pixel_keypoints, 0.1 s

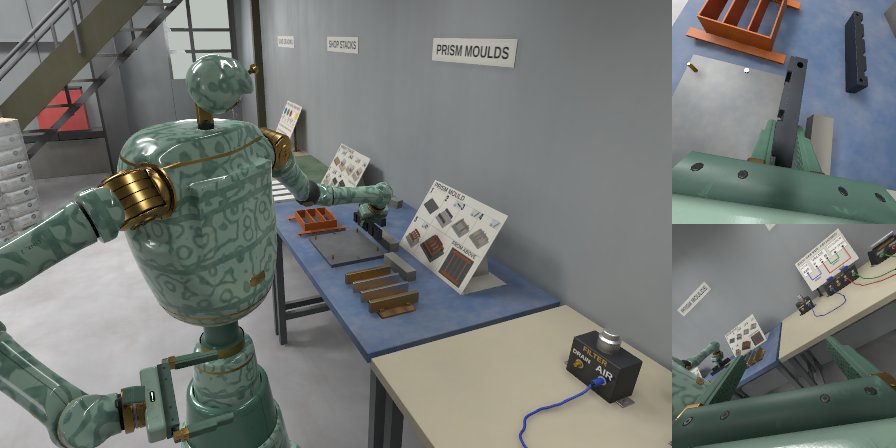R -206 284 786, 90 -11 43, 38 68 -62, 110. L 125 0 1835, -22 53 82, 93 -14 35, 24. Base. Camera 807, 0 -92 -39

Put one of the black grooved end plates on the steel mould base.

R308770499373693499390794499 L538474499531498497526500502 B500500500
